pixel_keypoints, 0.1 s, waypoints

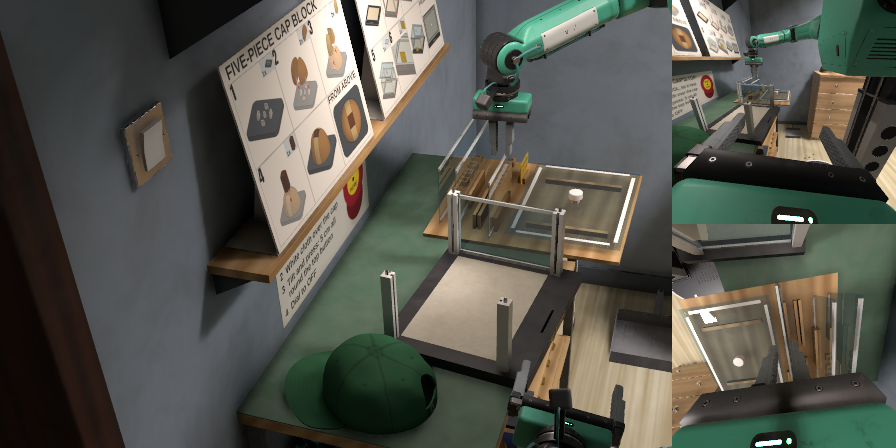R 345 -157 1795, 9 85 52, -92 -13 36, 19. L 310 211 1137, 32 -47 82, 94 23 -24, 110. Base. Camera 1810, -9 -85 -52

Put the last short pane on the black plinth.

R664312504672392504654389505 L721828500781756500683716500 B500500500
